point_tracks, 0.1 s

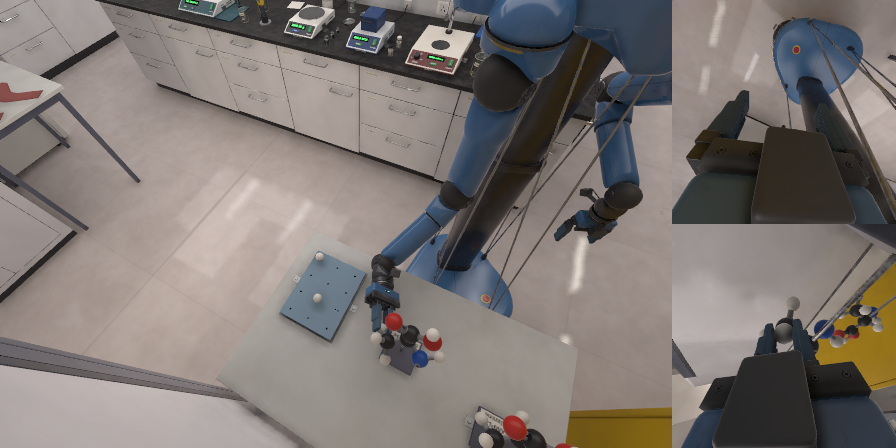R 127 288 849, -12 69 -71, 86 43 28, 26. L 795 44 1026, 6 54 84, -99 -7 12, 94. Base. Camera 1002, -6 -53 -84
0: (381.5, 290.5, 0.935)
1: (374.3, 324.6, 0.843)
2: (387.9, 330.1, 0.855)
10: (597.3, 216.3, 0.924)
11: (555.3, 235.0, 1.032)
12: (592.3, 237.5, 1.019)
base: (0.000, 0.000, 0.000)

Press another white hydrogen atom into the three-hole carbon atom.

0: (382.7, 293.0, 0.923)
1: (379.7, 329.4, 0.834)
2: (385.7, 331.9, 0.840)
10: (597.5, 216.4, 0.924)
11: (555.5, 235.1, 1.032)
12: (592.5, 237.6, 1.019)
base: (0.000, 0.000, -0.001)
